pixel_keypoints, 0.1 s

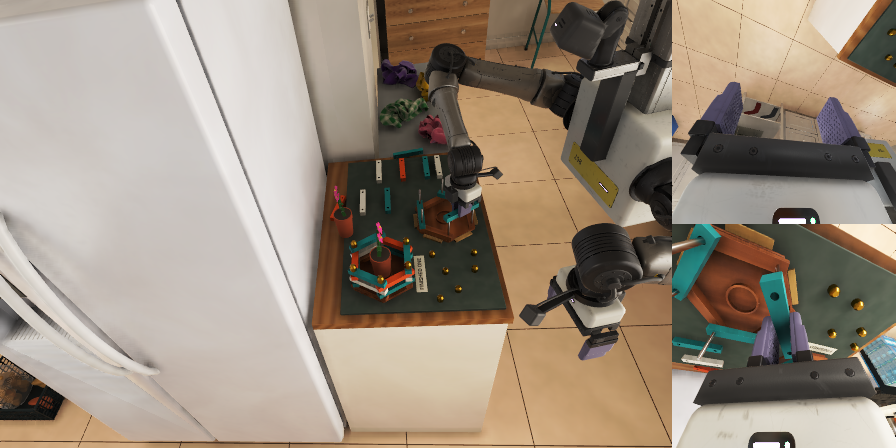R 360 -44 1250, 16 69 71, 45 59 -67, 17. L 397 166 722, 15 68 71, -15 -70 70, 94. Base. Camera 1036, -15 -68 -71

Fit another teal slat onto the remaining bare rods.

R626441519619482515625491520 L756583500
